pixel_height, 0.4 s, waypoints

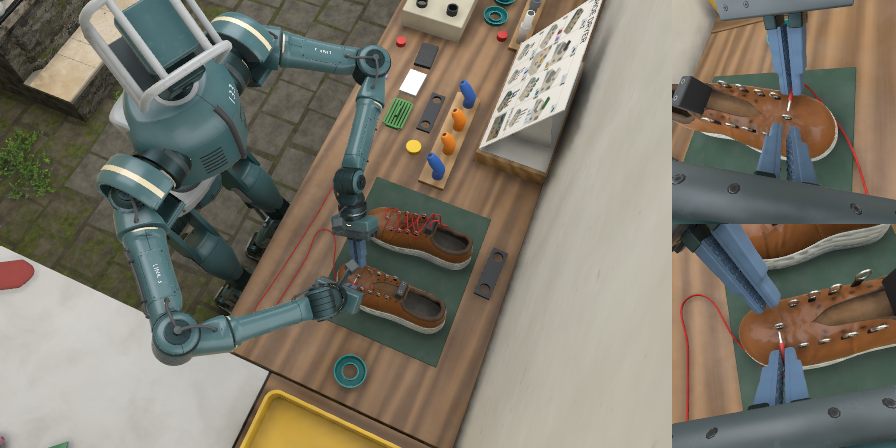R 7 1312 440, 31 84 44, 89 -10 -44, 5. L 30 1300 507, 11 71 -70, -79 49 37, 8. Base. Camera 1392, -2 90 43, 100 2 0

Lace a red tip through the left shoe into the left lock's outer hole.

R351285079503501498495 L360264087516501522501 B500500500
